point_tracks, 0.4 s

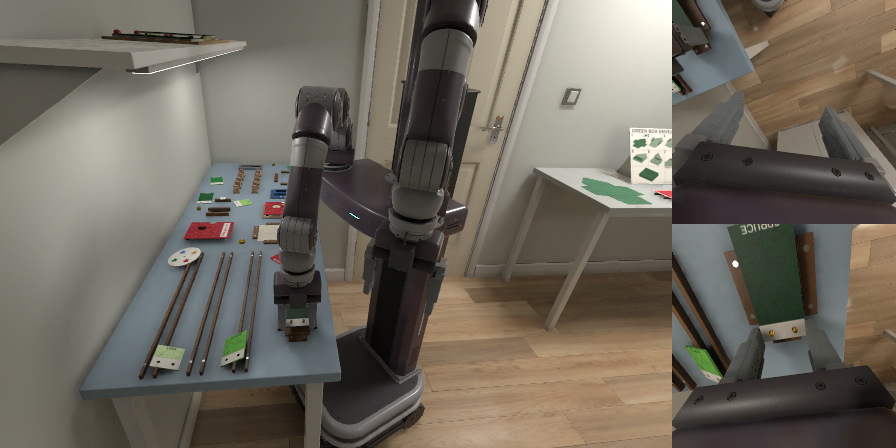R -85 214 743, -6 87 49, 99 -1 14, 51. L 105 117 564, -6 88 47, 91 25 -35, 94. Base. Camera 586, 6 -88 -48
0: (296.5, 277.0, 0.684)
1: (280.0, 321.0, 0.738)
2: (312.7, 319.4, 0.748)
10: (409.4, 230.8, 0.507)
11: (431.7, 304.4, 0.544)
12: (365.6, 282.6, 0.584)
base: (0.000, 0.000, 0.000)

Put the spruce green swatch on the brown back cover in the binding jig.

0: (296.6, 282.5, 0.691)
1: (281.9, 325.6, 0.746)
2: (310.9, 324.1, 0.754)
